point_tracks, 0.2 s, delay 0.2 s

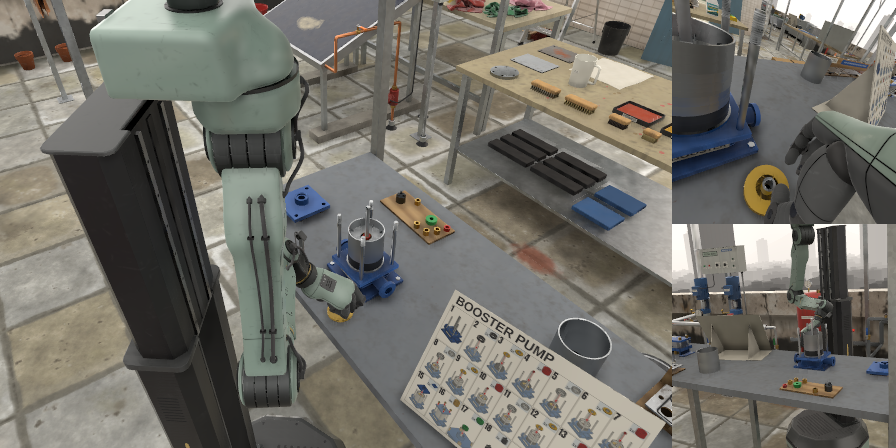R 9 212 1290, 7 57 82, 96 20 -22, 18, tips 22 31 129, 23 82 130, 8 53 90, -13 48 80. Base. Camera 1049, 0 -76 -65
0: (335.4, 281.7, 1.192)
1: (331.8, 301.5, 1.295)
2: (345.4, 304.8, 1.286)
3: (0.022, 0.031, 0.129)
4: (0.023, 0.082, 0.130)
5: (0.008, 0.053, 0.090)
6: (-0.013, 0.048, 0.080)
base: (0.000, 0.000, 0.000)

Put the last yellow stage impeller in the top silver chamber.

0: (336.5, 289.4, 1.228)
1: (333.3, 308.2, 1.330)
2: (346.6, 311.4, 1.322)
3: (0.022, 0.031, 0.128)
5: (0.008, 0.052, 0.089)
6: (-0.013, 0.049, 0.080)
